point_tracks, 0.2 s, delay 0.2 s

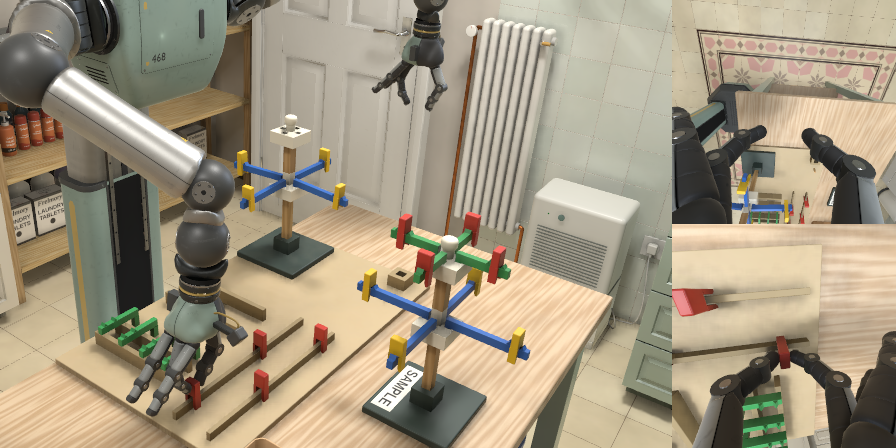R -218 238 1105, -13 92 36, -56 23 -80, 9, tips 0 -14 145, 23 103 129, 0 13 147, -23 98 133. L 186 -281 1648, -7 89 46, 82 31 -48, 40, tips 0 30 145, 23 -101 130, 0 -28 147, -23 -100 131. Base. Camera 795, 6 -89 -46
0: (197.1, 309.6, 1.061)
1: (199.0, 374.8, 1.116)
2: (185.3, 382.6, 1.093)
3: (0.000, -0.014, 0.145)
4: (0.023, 0.103, 0.129)
5: (0.000, 0.013, 0.147)
6: (-0.023, 0.098, 0.133)
10: (423.4, 47.0, 1.593)
11: (428.4, 102.7, 1.634)
12: (405.5, 96.6, 1.663)
13: (0.000, 0.030, 0.145)
14: (0.023, -0.101, 0.130)
15: (0.000, -0.028, 0.147)
16: (-0.023, -0.100, 0.131)
base: (0.000, 0.000, 0.000)

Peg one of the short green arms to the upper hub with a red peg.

0: (197.3, 307.3, 1.060)
1: (197.1, 373.9, 1.111)
2: (187.7, 379.2, 1.095)
3: (0.000, 0.027, 0.113)
4: (0.023, 0.094, 0.136)
5: (0.000, -0.042, 0.093)
6: (-0.023, 0.093, 0.138)
10: (423.4, 47.0, 1.593)
11: (428.4, 102.6, 1.634)
12: (405.4, 96.6, 1.663)
13: (0.000, 0.029, 0.145)
14: (0.023, -0.103, 0.130)
16: (-0.023, -0.104, 0.128)
